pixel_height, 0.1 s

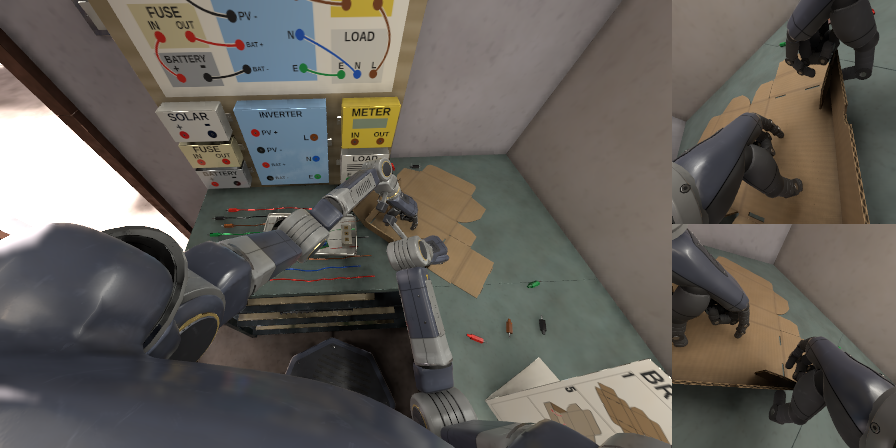R 260 619 310, 7 99 13, 89 -12 44, 22, tips 17 20 107, 17 70 107, 6 44 73, -10 40 65, -21 39 59. L 223 648 441, -1 100 -6, -98 0 19, 47, tips 15 -5 125, 15 -92 126, 7 -44 71, -10 -41 64, -22 -40 57. Base. Head 20 55. Camera 665, 0 82 57, 100 0 0

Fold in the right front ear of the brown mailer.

R418254044500500500494t500506498i501492498m500500499r500501498l500500499 L397227005499500500507t501506500i500497500m500500500r500500501l501500500 B500500500
